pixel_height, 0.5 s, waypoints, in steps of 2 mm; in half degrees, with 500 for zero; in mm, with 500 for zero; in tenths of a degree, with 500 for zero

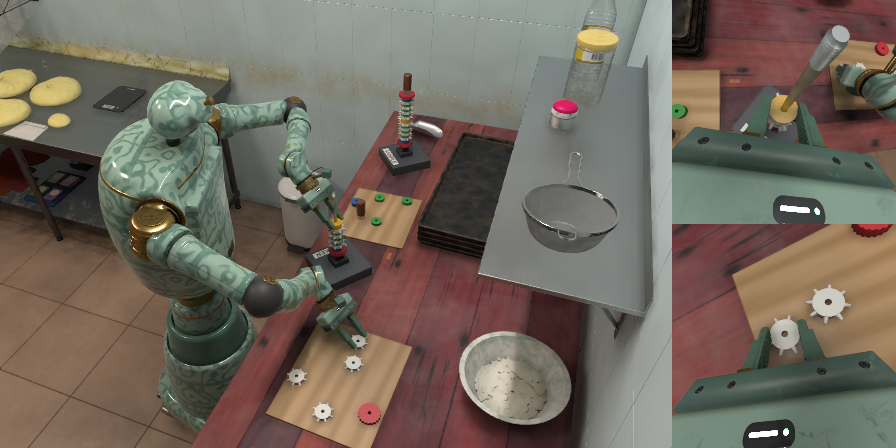R 6 1293 980, 57 70 -43, -61 1 -80, 37. L -50 1118 1283, 56 72 -42, -59 0 -81, 34. Base. Camera 2120, -3 66 75, 100 4 0

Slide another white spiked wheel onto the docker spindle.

R356338413500500500497 L334220501500500500513 B500500500
